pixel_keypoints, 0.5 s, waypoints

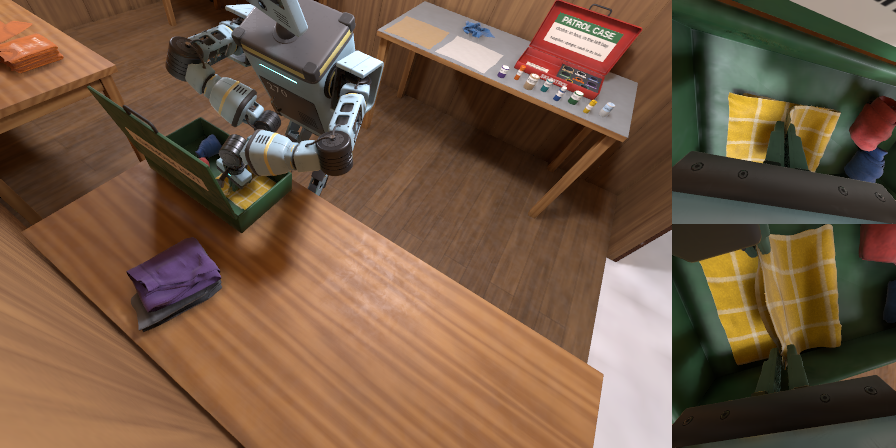R -289 -214 1193, -33 51 79, -78 -62 8, 11. L -362 -132 1127, -29 42 86, -76 -64 6, 3. Base. Camera 941, 11 -58 -81

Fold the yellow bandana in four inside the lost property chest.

R429382498427419498422415498 L401418499398445498401448499 B500500500
